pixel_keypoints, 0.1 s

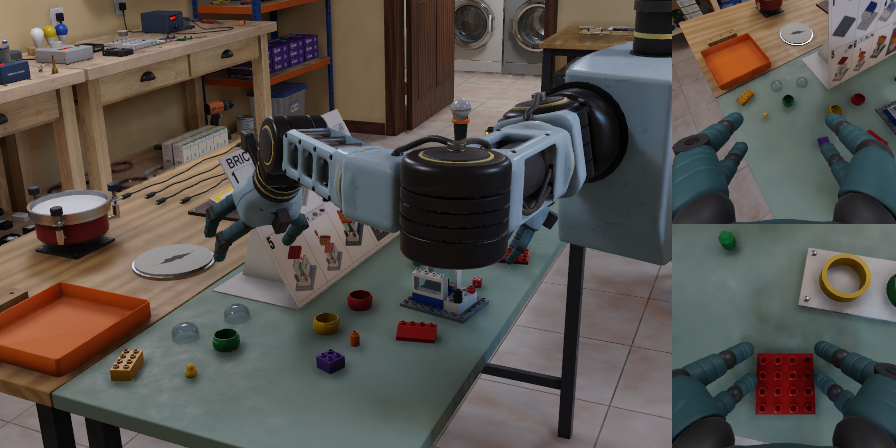R 333 53 1708, -45 78 44, 27 -35 90, 56, tips 19 -36 119, 19 37 119, -19 39 120, -19 -36 119. L -116 14 1153, -31 48 82, 87 -20 45, 85, tips 19 51 131, 19 -50 131, -19 -50 131, -19 50 131. Base. Camera 669, -4 -94 -35

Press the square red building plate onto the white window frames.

R697469501663548504666530497t500507494i500493494m500499500r500505496 L436447501451501501377526500t500500500i500500500m500500500r500499500 B500500500
